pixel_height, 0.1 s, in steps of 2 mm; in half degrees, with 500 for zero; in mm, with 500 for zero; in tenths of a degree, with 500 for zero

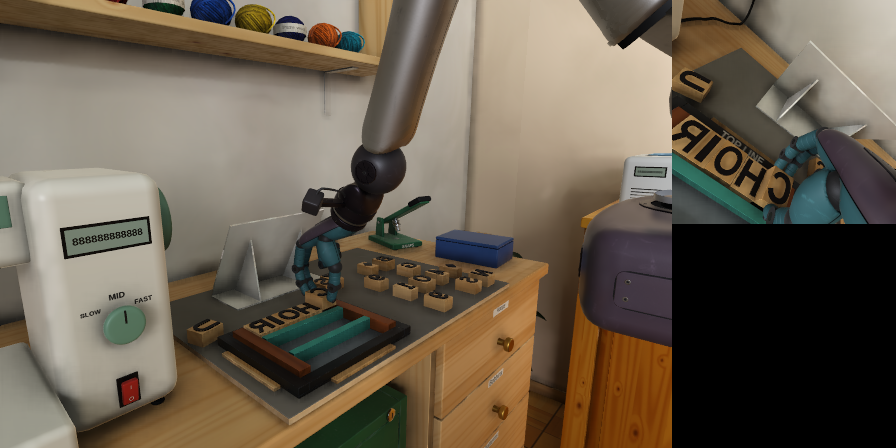R -31 244 645, 1 100 2, -72 -1 70, 38, tips 15 19 125, 24 72 125, 7 72 126, -11 43 56, -22 41 51. Base. Camera 1062, 0 20 98, 100 1 0

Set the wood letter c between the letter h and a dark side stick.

R318294404500500500485t501512498i499495499m500493498r500499500l500500500 B500500500
